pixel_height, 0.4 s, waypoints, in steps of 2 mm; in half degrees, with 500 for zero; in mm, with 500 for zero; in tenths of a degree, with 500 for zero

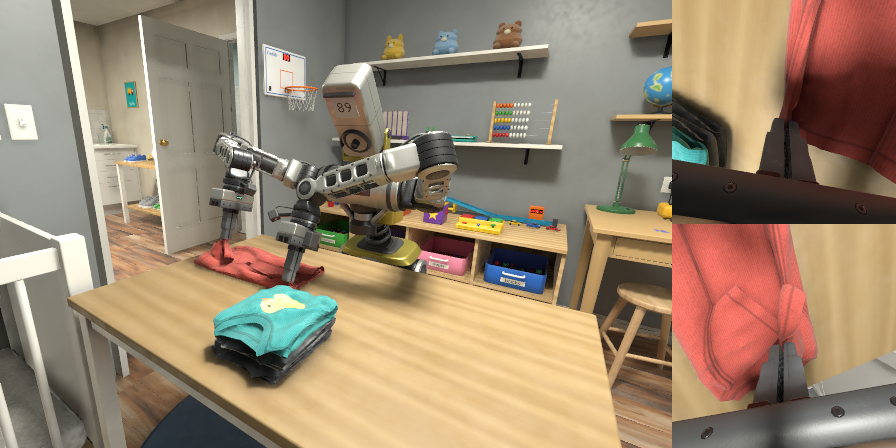R -294 279 887, -16 96 -24, -53 -29 -80, 2. L -103 328 732, -24 90 -35, 51 43 75, 3. Base. Camera 1143, 1 26 97, 100 -2 0

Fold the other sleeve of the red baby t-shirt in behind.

R241237421492500505502 L292275406485499510497 B500500500
